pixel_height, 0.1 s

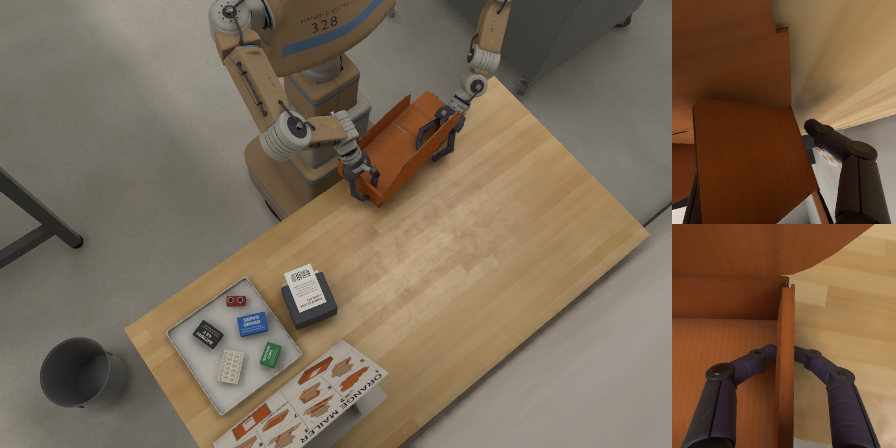R 137 1588 683, 38 85 -37, -69 0 -72, 9, tips 0 -14 144, 0 11 144. L 317 1592 824, -49 61 -62, 68 -17 -71, 45, tips 0 31 146, 0 -30 146. Base. Camera 1613, 2 94 35, 100 -3 0

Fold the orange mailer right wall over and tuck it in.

R369193027500500500491t500517492i500477489 L425151008501500498531i500469501 B500500500
